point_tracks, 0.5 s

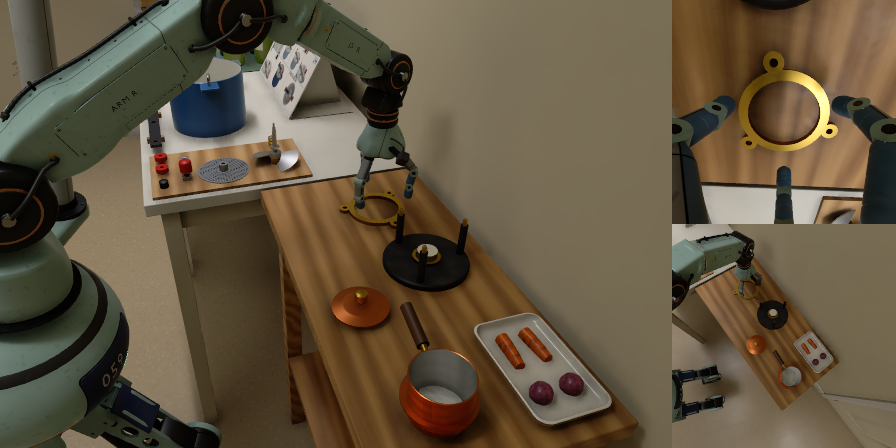R 87 -70 1112, -1 83 56, -99 -9 11, 106, tips 0 -61 147, 52 30 147, -53 30 147. Camera 626, 1 -82 -57
0: (380.5, 135.7, 1.045)
1: (407.6, 191.4, 1.105)
2: (347.0, 186.6, 1.119)
3: (0.000, -0.061, 0.147)
4: (0.052, 0.030, 0.147)
5: (-0.053, 0.030, 0.147)

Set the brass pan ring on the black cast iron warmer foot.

0: (379.6, 141.9, 1.052)
1: (406.8, 196.6, 1.113)
2: (346.4, 192.1, 1.126)
3: (0.000, -0.061, 0.146)
4: (0.053, 0.031, 0.147)
5: (-0.054, 0.031, 0.147)
